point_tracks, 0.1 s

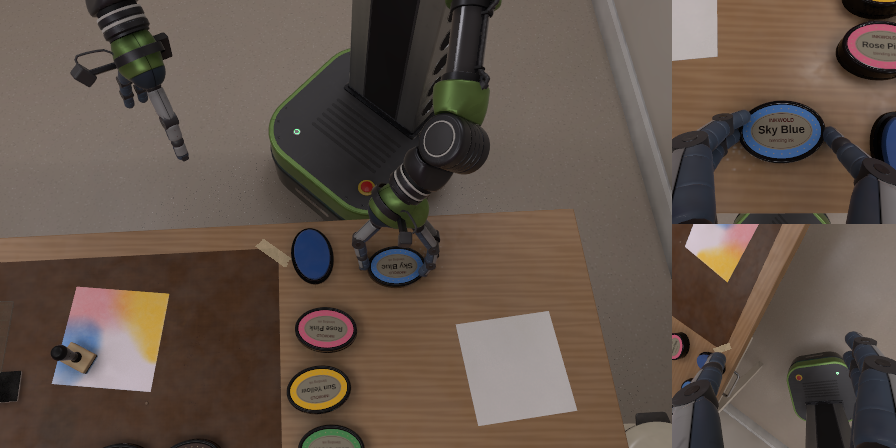R -270 -153 807, -4 61 79, -62 -63 46, 126, tips 0 -75 146, 12 74 147, -12 74 147. L 97 63 876, 3 77 64, -100 -1 6, 83, tips 0 51 146, 12 -45 148, -12 -54 147. Camera 860, 0 -36 -93
0: (135.5, 53.0, 0.712)
1: (179.8, 149.3, 0.773)
2: (134.1, 96.0, 0.840)
3: (0.000, -0.075, 0.146)
4: (0.012, 0.074, 0.147)
5: (-0.012, 0.074, 0.147)
10: (397.7, 203.4, 0.800)
11: (362.9, 261.2, 0.879)
12: (426.3, 262.3, 0.873)
13: (0.000, 0.051, 0.146)
14: (0.012, -0.045, 0.148)
15: (-0.012, -0.054, 0.147)

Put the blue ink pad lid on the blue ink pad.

0: (135.7, 53.2, 0.712)
1: (179.8, 149.5, 0.773)
2: (134.2, 96.2, 0.840)
10: (398.4, 201.4, 0.793)
11: (368.2, 259.9, 0.872)
12: (422.8, 260.7, 0.866)
13: (0.000, 0.023, 0.143)
14: (0.012, -0.028, 0.146)
15: (-0.012, -0.024, 0.145)
